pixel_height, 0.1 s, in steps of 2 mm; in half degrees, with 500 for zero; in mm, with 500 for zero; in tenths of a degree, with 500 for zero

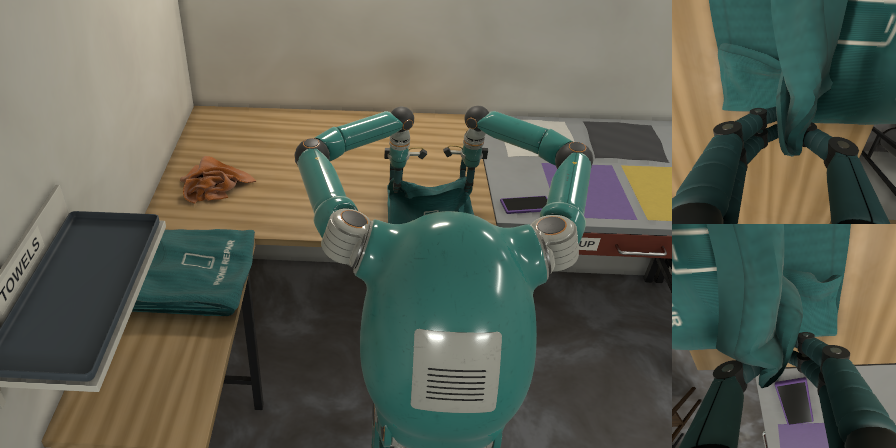R 405 1186 1648, 0 100 1, 4 -1 100, 0, tips 0 -9 146, 12 5 147, -12 4 147. L 188 1187 1646, 0 100 2, -4 2 -100, 2, tips 0 11 146, 12 -8 146, -12 -8 147. Base. Camera 2074, 0 63 78, 100 0 0

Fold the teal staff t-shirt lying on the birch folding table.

R465186439499500499500t500528483i500480489m500478488 L395186439500500500498t500474486i500521490m500522489
